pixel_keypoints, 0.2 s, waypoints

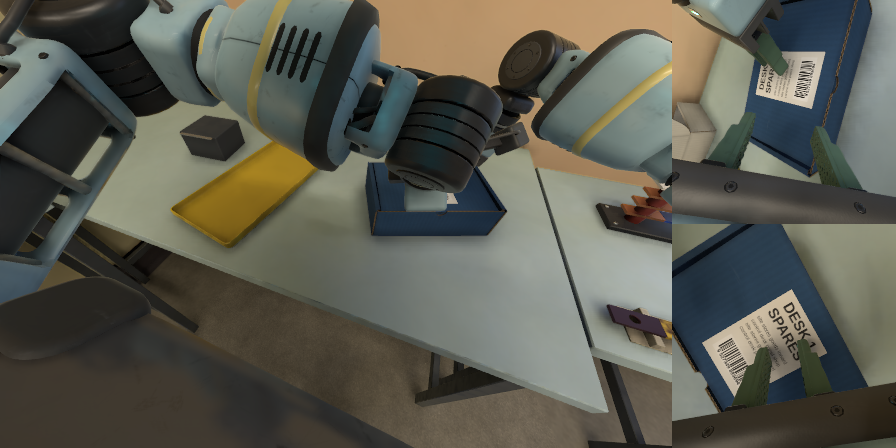R 219 -110 488, -30 53 79, 29 -75 60, 29. L 140 -75 392, 26 -3 96, 0 100 3, 59. Base. Head 22 49. Camera 393, 0 -65 -76

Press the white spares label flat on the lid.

R631348502588433502589412502 L548398463552464474553388474 E499500
